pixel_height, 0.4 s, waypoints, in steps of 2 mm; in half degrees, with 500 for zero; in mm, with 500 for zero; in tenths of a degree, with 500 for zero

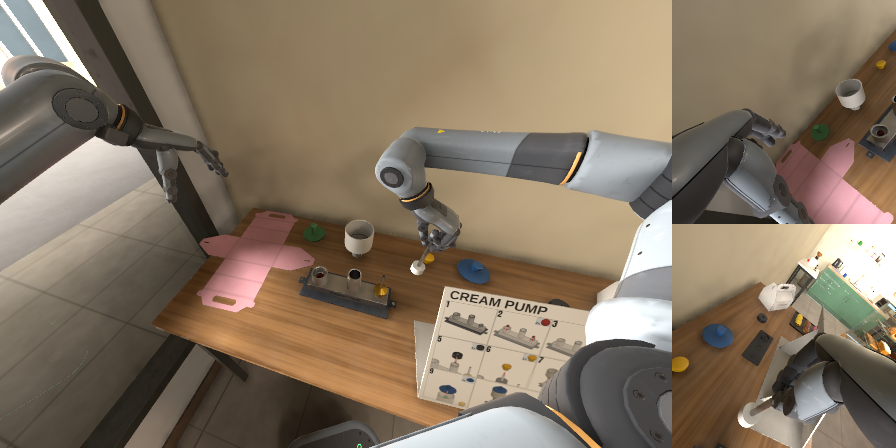R 222 395 354, 1 100 1, 95 -1 -30, 0, tips 18 39 123, 24 53 123, 6 56 125, -13 42 57. L -300 268 414, 0 100 0, -52 1 -86, 96, tips 17 13 122, 29 -106 123, 6 -107 125, -18 -107 121. Base. Camera 1503, 0 69 73, 100 0 0

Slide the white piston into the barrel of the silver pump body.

R361244535500499501500t500509496i500498499m500492496r500500500 L196182617500500500500 B500500500
